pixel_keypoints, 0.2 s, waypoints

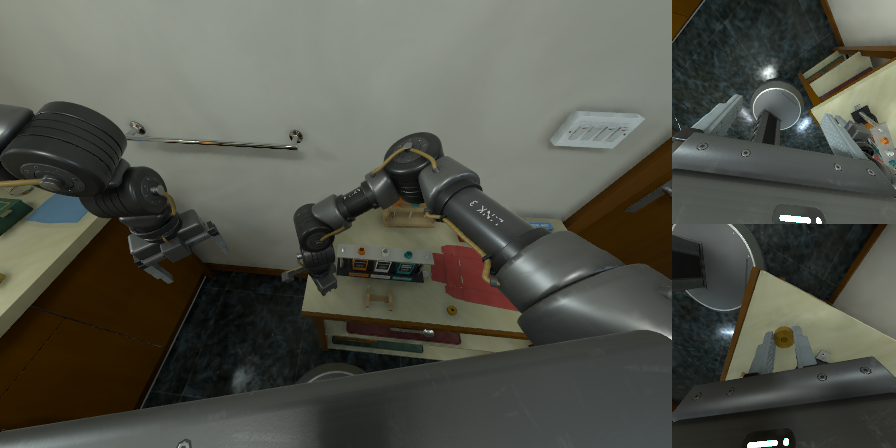R -46 193 693, -1 62 79, -55 -66 51, 25. L -304 83 490, 0 62 79, 81 -46 36, 110. Camera 1539, 0 -62 -79

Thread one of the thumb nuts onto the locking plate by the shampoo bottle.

R485539434491576448484565438 L328506499
